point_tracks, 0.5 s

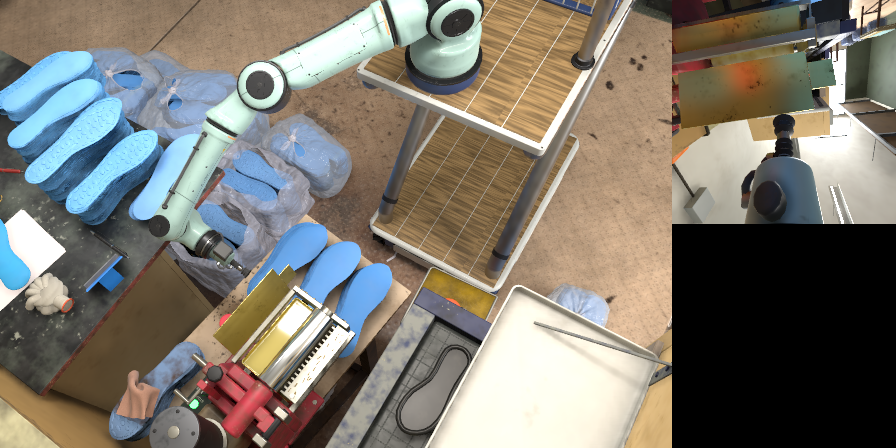R -200 114 1331, 80 58 -11, 58 -72 39, 40. Camera 1475, -10 -46 -88
0: (206.2, 242.3, 1.344)
1: (238.8, 283.1, 1.319)
2: (255.5, 263.3, 1.342)

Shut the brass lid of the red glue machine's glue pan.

0: (227.4, 258.1, 1.361)
1: (263.3, 293.3, 1.334)
2: (269.1, 286.7, 1.340)
